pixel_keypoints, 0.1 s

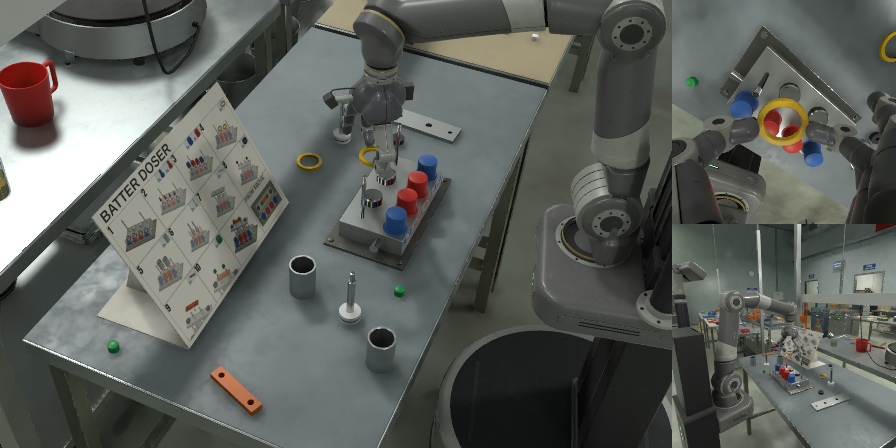R 72 -135 1616, -3 73 68, -22 -67 71, 46, tips 0 -37 159, 30 95 176, 0 32 161, -30 95 176. Base. Camera 2017, 3 -72 -69

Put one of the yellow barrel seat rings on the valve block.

R541344526539430529534405522t500513494i500500500m500481492r500500500
